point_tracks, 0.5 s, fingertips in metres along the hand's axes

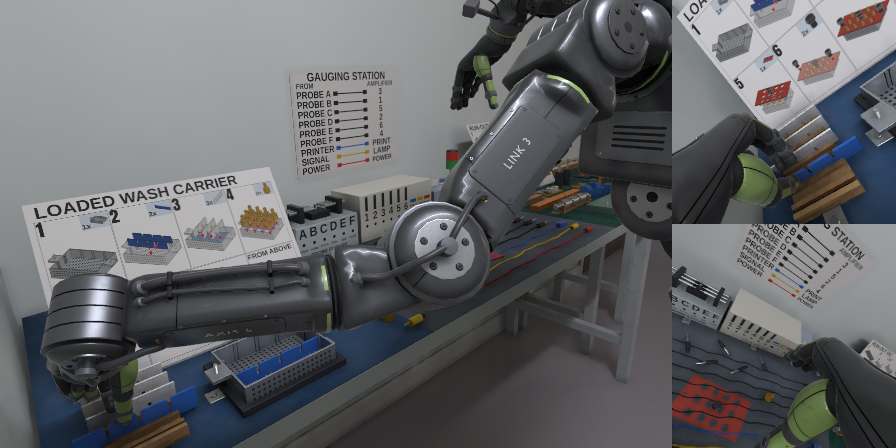R 294 -257 907, 6 96 29, -39 -24 89, 96, tips 15 -12 123, 21 106 124, 4 106 125, -13 107 122, -28 104 102. L -260 220 511, -4 92 40, 62 33 -71, 10, tips 15 -34 125, 24 -60 125, 7 -59 126, -10 -40 66, -21 -39 59. Base. Camera 394, -6 -96 -29
0: (474.2, 42.3, 0.873)
1: (492.1, 102.4, 0.855)
2: (455.0, 103.1, 0.958)
3 thumb: (0.015, -0.012, 0.123)
4 index: (0.021, 0.106, 0.124)
5 middle: (0.004, 0.106, 0.125)
6 ring: (-0.013, 0.107, 0.122)
7 little: (-0.028, 0.104, 0.102)
10: (101.0, 323.5, 0.463)
11: (122.9, 413.4, 0.500)
12: (116.3, 397.3, 0.521)
13 thumb: (0.015, -0.034, 0.125)
14 index: (0.024, -0.060, 0.125)
15 middle: (0.007, -0.059, 0.126)
16 ring: (-0.010, -0.040, 0.066)
17 little: (-0.021, -0.039, 0.059)
base: (0.000, 0.000, 0.000)

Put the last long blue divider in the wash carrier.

0: (474.5, 42.2, 0.873)
1: (492.4, 102.3, 0.855)
2: (455.2, 103.0, 0.958)
10: (103.5, 332.2, 0.465)
11: (124.7, 421.3, 0.502)
12: (117.9, 404.8, 0.524)
14 index: (0.024, -0.060, 0.126)
